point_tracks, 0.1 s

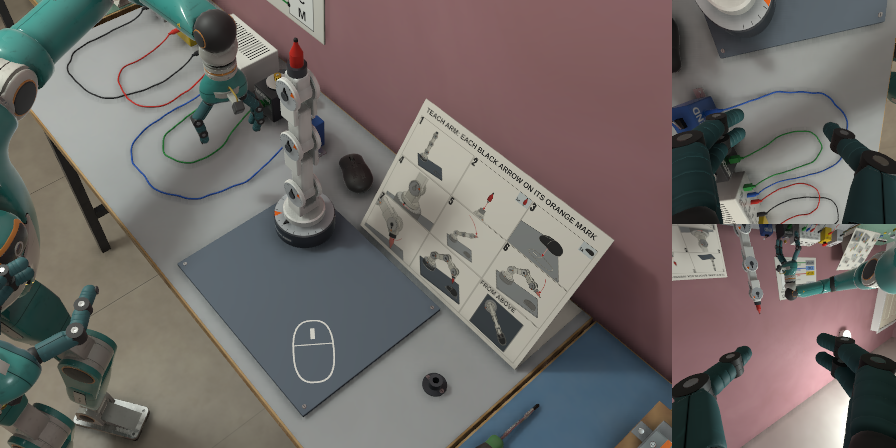R -338 73 814, 32 -77 55, -95 -30 14, 72, tips 0 -45 145, 12 44 146, -12 44 147. L -211 -189 1350, -2 60 80, -90 33 -28, 87, tips 0 53 146, 12 -52 147, -12 -52 147. Base. Camera 1123, 0 -61 -79
0: (-7.9, 373.1, 0.747)
1: (86.5, 295.7, 0.807)
2: (18.5, 272.1, 0.820)
3: (0.000, -0.045, 0.145)
4: (0.012, 0.044, 0.146)
5: (-0.012, 0.044, 0.147)
10: (221.8, 81.4, 1.255)
11: (202.7, 135.9, 1.336)
12: (253.9, 120.1, 1.365)
13: (0.000, 0.053, 0.146)
14: (0.012, -0.052, 0.147)
15: (-0.012, -0.052, 0.147)
base: (0.000, 0.000, 0.000)

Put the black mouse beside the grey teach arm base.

0: (-7.9, 373.5, 0.747)
1: (86.7, 296.1, 0.807)
2: (18.5, 272.5, 0.820)
5: (-0.012, 0.043, 0.146)
10: (243.5, 78.6, 1.270)
11: (223.7, 132.4, 1.352)
12: (274.3, 117.4, 1.380)
13: (0.000, 0.053, 0.145)
